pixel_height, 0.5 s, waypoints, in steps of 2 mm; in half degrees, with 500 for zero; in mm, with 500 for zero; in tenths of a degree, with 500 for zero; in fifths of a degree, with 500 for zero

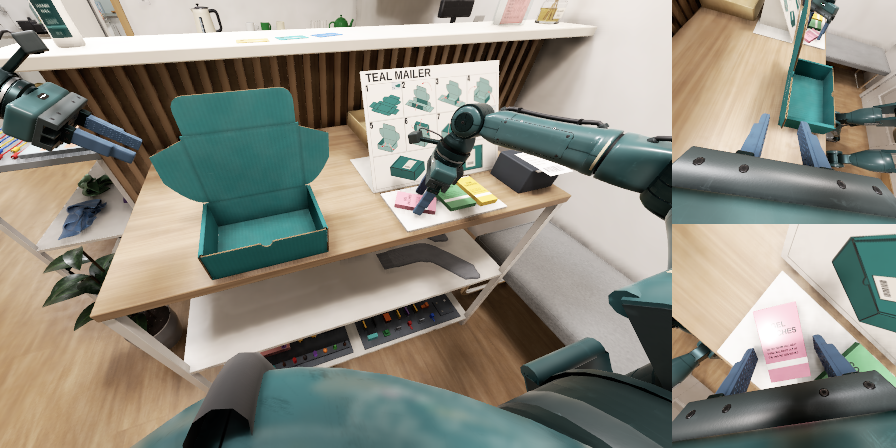R 213 392 496, -24 97 6, 30 1 95, 78. L -359 206 402, 70 67 23, 31 1 -95, 40. Base. Head -18 44. Camera 1240, 0 70 72, 100 0 0

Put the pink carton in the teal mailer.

R418200420500500501472 L128147517 B500500500
